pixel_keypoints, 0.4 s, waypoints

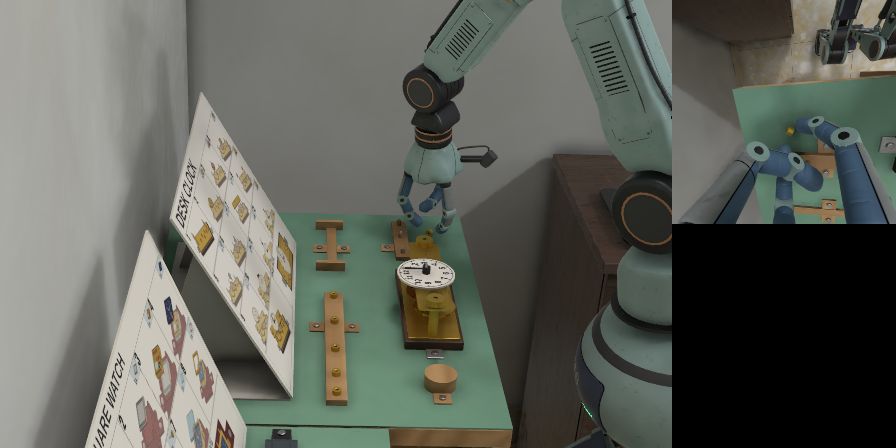R 163 -11 1876, 5 82 56, -56 49 -67, 36, tips 0 29 102, 21 12 148, -21 12 148. Base. Camera 1687, 4 -89 -46

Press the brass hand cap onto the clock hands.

R607388516603484502589494500i499499499m500499499 B500500500
